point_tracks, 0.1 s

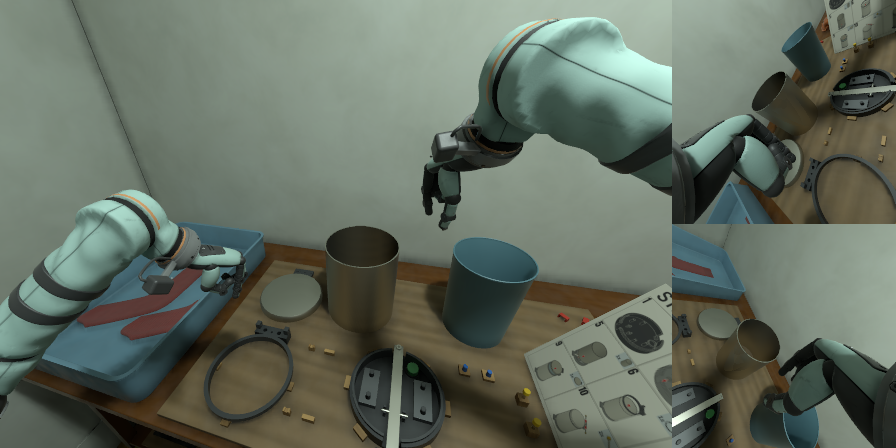R 147 -14 385, 3 87 49, -16 -48 86, 18, tips 13 18 104, 13 60 105, 5 36 63. L -182 123 467, 3 87 49, -71 37 -60, 0, tips 18 -37 67, 14 -41 105, 5 -36 62. Base. Camera 1419, -3 -87 -49
0: (450.4, 128.2, 0.326)
1: (441.8, 219.9, 0.369)
2: (429.2, 208.2, 0.402)
3: (0.013, 0.018, 0.104)
4: (0.013, 0.060, 0.105)
5: (0.005, 0.036, 0.063)
10: (216.0, 235.3, 0.408)
11: (227.7, 295.3, 0.461)
12: (238.3, 289.4, 0.473)
13: (0.018, -0.037, 0.067)
14: (0.014, -0.041, 0.105)
15: (0.005, -0.036, 0.062)
base: (0.000, 0.000, 0.000)

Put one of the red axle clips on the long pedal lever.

0: (469.7, 99.0, 0.335)
1: (459.3, 191.9, 0.377)
2: (445.2, 182.5, 0.411)
3: (0.013, 0.017, 0.105)
4: (0.013, 0.061, 0.105)
10: (216.2, 235.4, 0.408)
11: (227.9, 295.3, 0.461)
12: (238.4, 289.4, 0.473)
13: (0.018, -0.037, 0.068)
14: (0.014, -0.040, 0.105)
15: (0.005, -0.036, 0.063)
